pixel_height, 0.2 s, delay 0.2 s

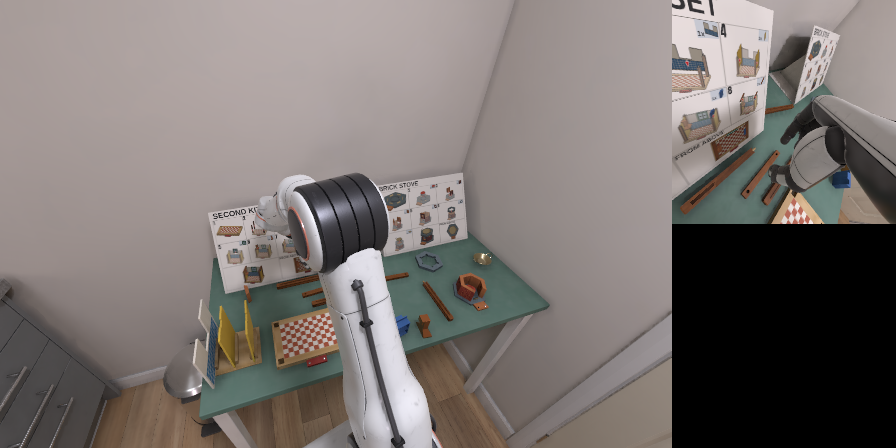R -68 657 656, 0 100 -3, 80 2 61, 26, tips 21 33 177, 22 100 178, 9 62 105, -14 57 94, -30 55 85. Base. Camera 797, 0 61 80, 100 0 0

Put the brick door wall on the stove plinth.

R287265131502507500499t500500500i499500500m500500500r500500500l500501499 B500500500
